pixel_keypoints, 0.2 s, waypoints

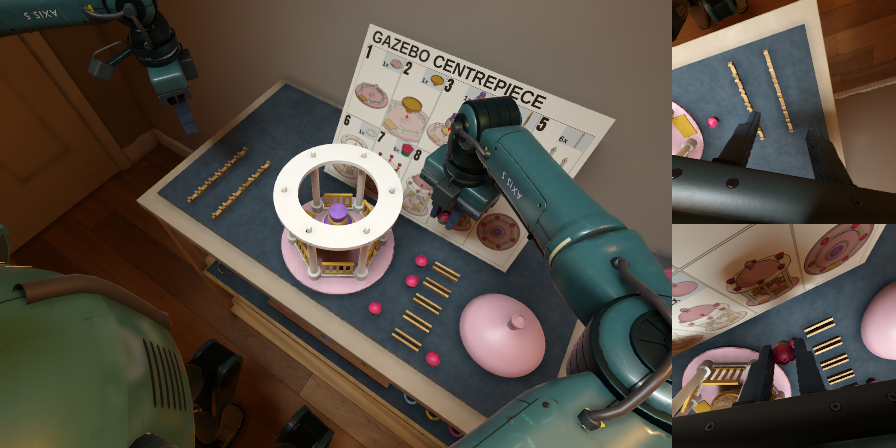R 185 -13 629, 0 52 85, 67 64 -39, 22. L -271 -194 668, 0 53 85, -43 -77 48, 51. Base. Camera 647, 0 -53 -85

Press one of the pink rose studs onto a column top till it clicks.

R621382420591451432608472433 L323249500346321500354358500 B500500500
